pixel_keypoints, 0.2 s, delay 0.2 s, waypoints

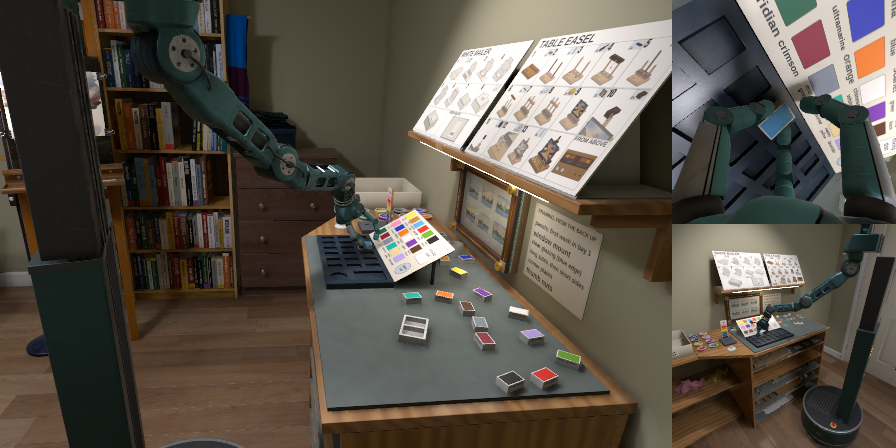R 100 55 1364, 51 82 26, 51 -4 -86, 33, tips 0 -21 152, 25 15 152, -21 12 154. Base. Camera 1361, 3 -95 -32

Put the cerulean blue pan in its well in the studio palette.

R511478500526524497533524503t500497502i500500501m502499498
